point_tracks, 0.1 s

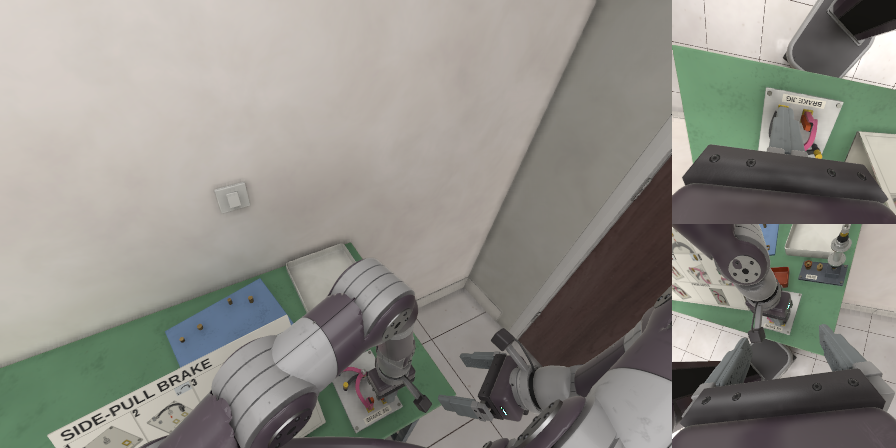R 236 302 628, -55 29 79, 62 -49 61, 94. L 127 413 787, 4 76 64, -90 31 -31, 0. Base. Camera 909, 0 -72 -70
0: (519.3, 386.3, 0.533)
1: (445.3, 404.2, 0.593)
2: (468.5, 357.7, 0.663)
10: (391.0, 370.5, 0.710)
11: (384.1, 396.0, 0.784)
12: (391.1, 392.1, 0.790)
base: (0.000, 0.000, 0.000)

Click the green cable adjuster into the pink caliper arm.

0: (519.2, 386.1, 0.534)
1: (445.3, 404.0, 0.593)
2: (468.5, 357.5, 0.663)
10: (390.8, 371.2, 0.712)
11: (383.9, 396.7, 0.786)
12: (390.9, 392.9, 0.792)
